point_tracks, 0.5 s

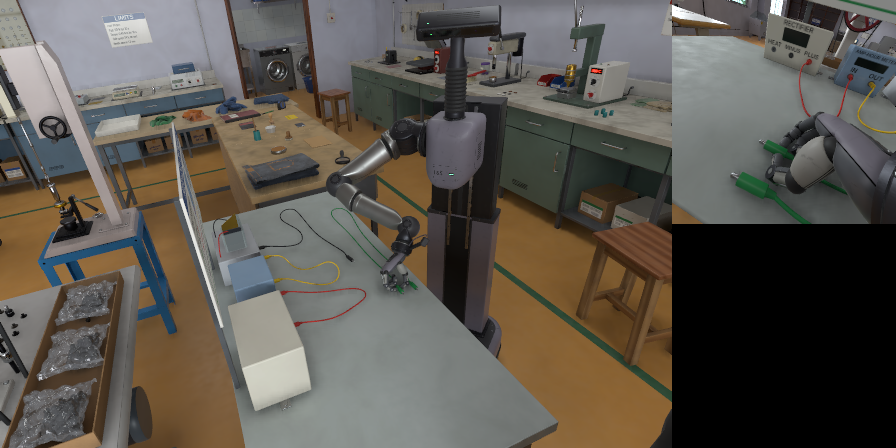R 188 202 1212, 27 96 -5, -93 25 -26, 4, tips 14 25 90, 15 47 92, 6 36 62, -8 34 55. Base. Camera 1606, -10 -87 -49
0: (386.2, 251.5, 1.218)
1: (400.9, 288.8, 1.215)
2: (393.8, 291.1, 1.209)
3: (0.014, 0.025, 0.090)
4: (0.015, 0.047, 0.092)
5: (0.006, 0.036, 0.062)
6: (-0.008, 0.034, 0.055)
base: (0.000, 0.000, 0.000)

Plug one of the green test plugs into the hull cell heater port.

0: (384.5, 246.3, 1.216)
1: (397.9, 284.1, 1.212)
2: (391.8, 285.9, 1.207)
3: (0.015, 0.031, 0.088)
4: (0.016, 0.044, 0.089)
5: (0.006, 0.036, 0.056)
6: (-0.008, 0.034, 0.052)
